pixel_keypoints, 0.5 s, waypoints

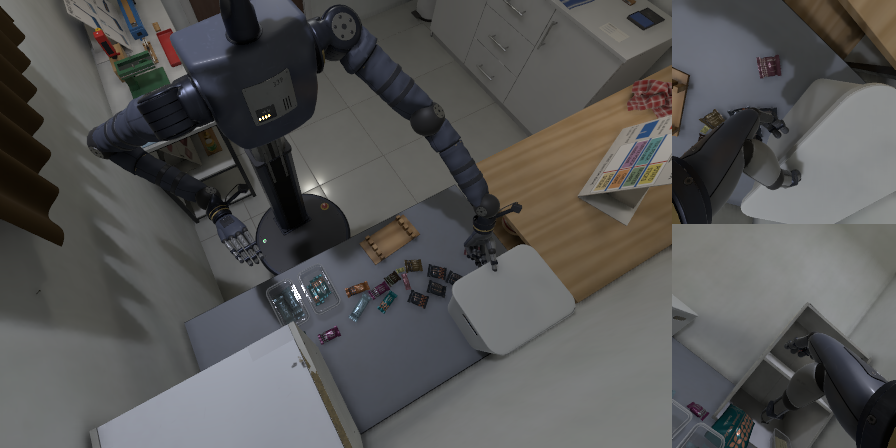R -235 86 998, 47 83 29, 41 8 -91, 96, tips 15 -12 123, 21 106 124, 4 106 125, -13 107 122, -28 104 102. L 496 137 1125, 22 98 -1, 6 -3 -100, 61, tips 15 -8 124, 24 -84 126, 6 -84 125, -10 -40 66, -21 -39 60. Base. Camera 1274, -3 -41 -91

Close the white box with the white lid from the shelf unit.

R396492500416539500423549500t500500500i500500500r500500500 L640504507652559515642556502t503489500i500500500m500500500r500500499l500500500
